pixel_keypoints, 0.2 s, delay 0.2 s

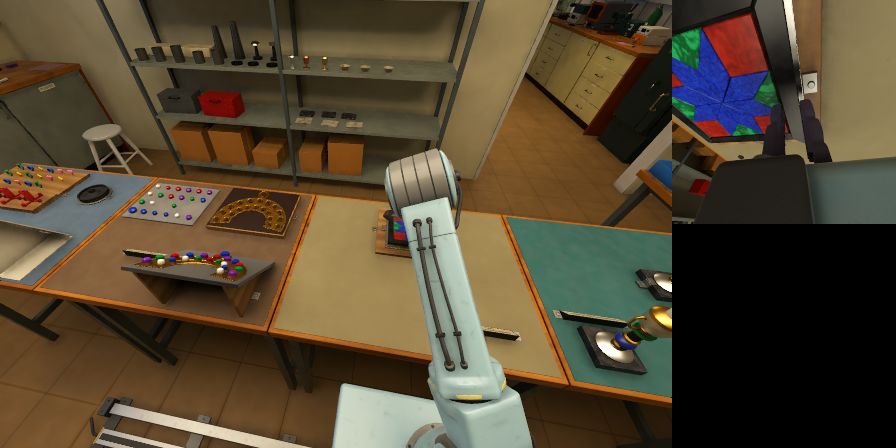R 252 51 871, 1 65 76, -16 76 -63, 16. Base. Camera 703, 0 -71 -71

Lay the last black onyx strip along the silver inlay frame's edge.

R582488502574518499574526512 B500500500
